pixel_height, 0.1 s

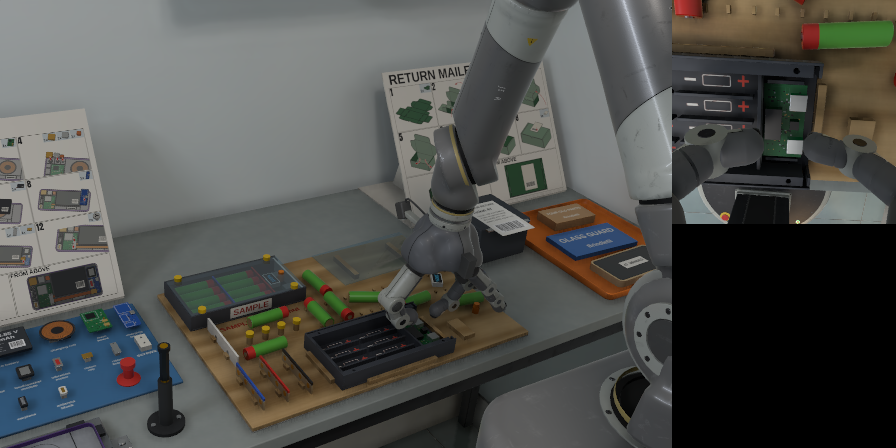R 179 673 986, -7 99 9, 85 2 52, 27, tips 0 -26 158, 30 124 157, 0 24 160, -30 124 158. Camera 720, 3 47 88, 100 -7 0

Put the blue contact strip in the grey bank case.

R423304068500500500500t500500500i500501500m500500500r500501499
